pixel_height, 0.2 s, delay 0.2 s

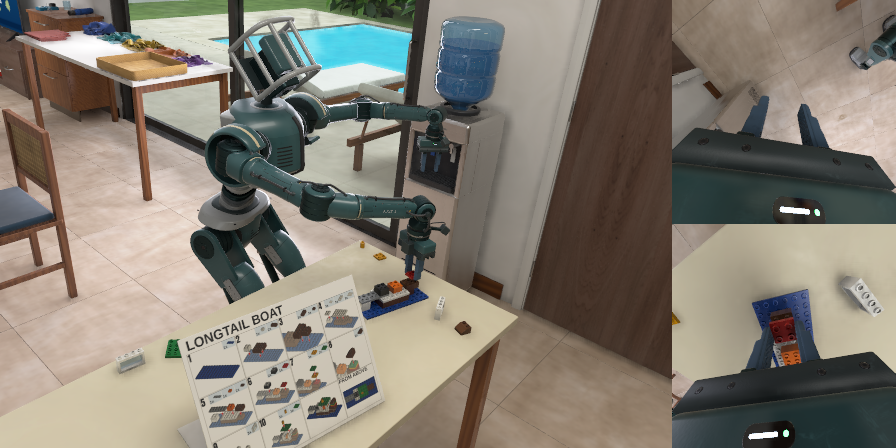R 278 894 1443, 0 100 0, 54 0 -84, 31. L 407 811 2076, -1 100 1, -99 0 -12, 41. Base. Camera 967, 3 46 89, 100 -6 0

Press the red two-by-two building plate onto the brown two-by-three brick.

R411276058499500500481 L428167156 B500500500
